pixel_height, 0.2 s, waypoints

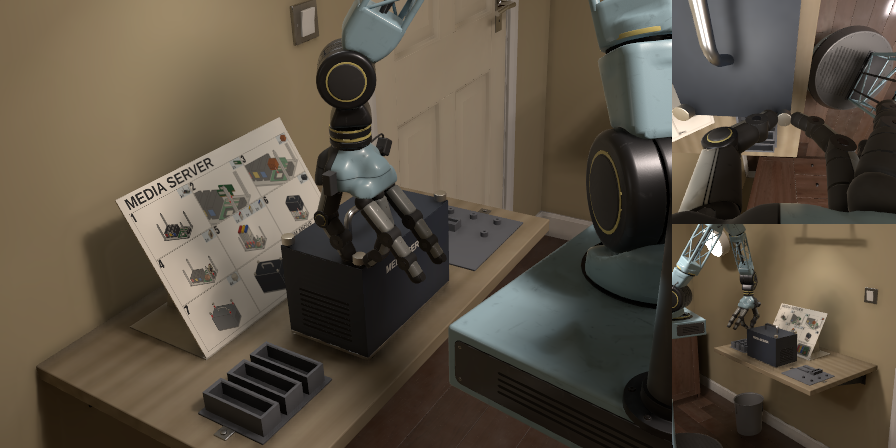R -12 595 1056, 0 100 -1, 81 0 -58, 16, tips 0 -20 175, 30 119 162, 0 19 178, -30 119 161. Base. Camera 796, -4 46 89, 100 8 0

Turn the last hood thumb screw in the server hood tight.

R358251199500549500485t500514495i500492506m500477491r500492506
